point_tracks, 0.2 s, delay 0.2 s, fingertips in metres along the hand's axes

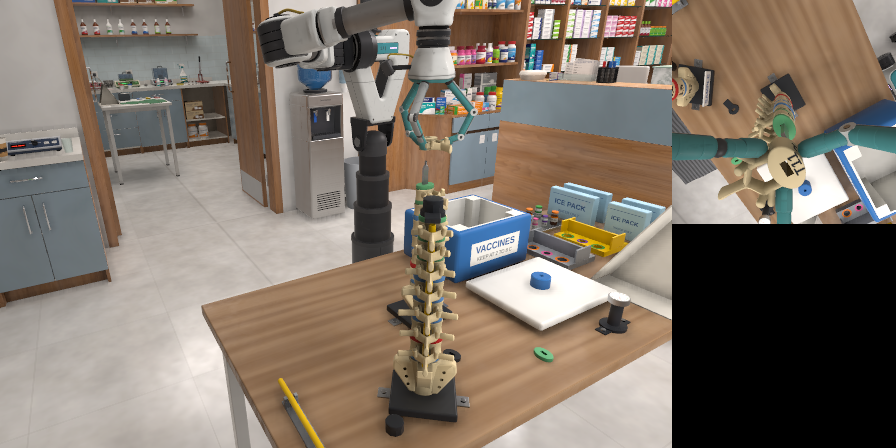R 179 -130 894, 3 93 37, 51 -33 79, 32, tips 0 -23 167, 18 10 167, -21 12 167. Base. Camera 566, -3 -93 -36
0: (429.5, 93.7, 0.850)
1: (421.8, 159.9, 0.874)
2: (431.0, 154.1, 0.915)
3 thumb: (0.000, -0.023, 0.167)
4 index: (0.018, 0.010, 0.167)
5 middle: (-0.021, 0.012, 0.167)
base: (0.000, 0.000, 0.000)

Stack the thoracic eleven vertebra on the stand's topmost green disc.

0: (427.1, 115.2, 0.863)
1: (420.7, 178.8, 0.894)
2: (427.2, 173.9, 0.923)
3 thumb: (0.000, -0.018, 0.165)
4 index: (0.016, 0.010, 0.166)
5 middle: (-0.015, 0.006, 0.164)
